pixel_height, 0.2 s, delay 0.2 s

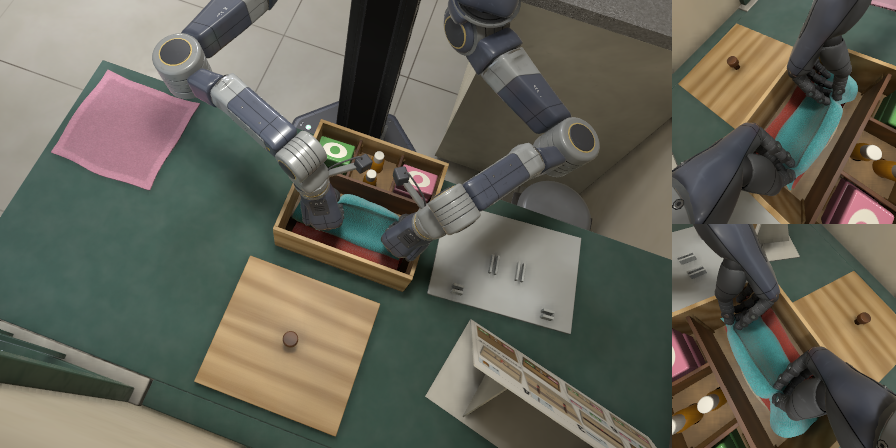R 67 1035 442, 19 84 51, 18 48 -86, 0, tips 17 37 125, 22 53 126, 3 51 125, -13 47 122, -28 49 109. L 202 1034 395, 18 84 51, 68 -49 55, 0, tips 16 -37 125, 23 -52 126, 3 -50 125, -12 -47 121, -27 -49 109. Base. Camera 1130, 6 93 36, 100 -7 0

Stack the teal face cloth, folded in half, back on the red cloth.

R336201088503500499499t501523490i498487494m501493497r500500500l500500500 L400223089503500499500t502475490i497516493m501506497r500500500l500500500 B500500500
